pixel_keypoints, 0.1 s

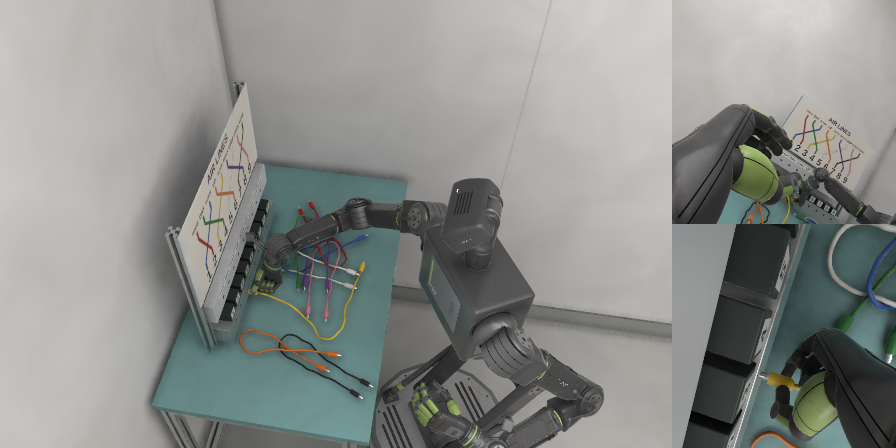R -263 228 2032, -51 86 7, 17 2 98, 2, tips 17 34 106, 18 57 108, 7 45 62, -10 43 56, -22 42 51. L 235 410 1599, -41 -74 54, 78 2 63, 29, tips 15 -25 125, 21 -69 125, 4 -69 125, -12 -69 122, -27 -71 109. Base. Camera 1746, -2 -64 -77

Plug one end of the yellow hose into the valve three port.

R435557501415604502416604498t504526482i506475480m500500500r499501499l500500500 L615806500599739501584743498t500500500i500500501m500500500l500500500 B500500500
